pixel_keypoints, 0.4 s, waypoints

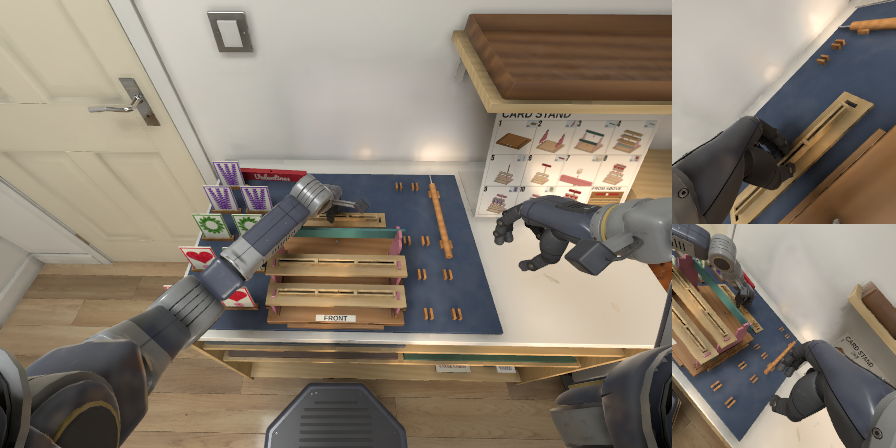R 290 43 462, 0 59 81, -29 -77 56, 36, tips 15 22 124, 24 72 125, 6 72 125, -10 40 66, -21 39 60. L -10 -23 810, 0 58 81, -22 79 -57, 8, tips 15 -34 124, 21 -59 125, 4 -56 126, -13 -53 122, -27 -54 109. Base. Head 0 54. Camera 682, 0 -58 -81

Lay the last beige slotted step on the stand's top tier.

R724466500690562497666515503t500500500i500500500m500500500r500500501l500500501 L495439487495487491497478486t502475491i499514495m501506497r501503499l500499500 B500500500
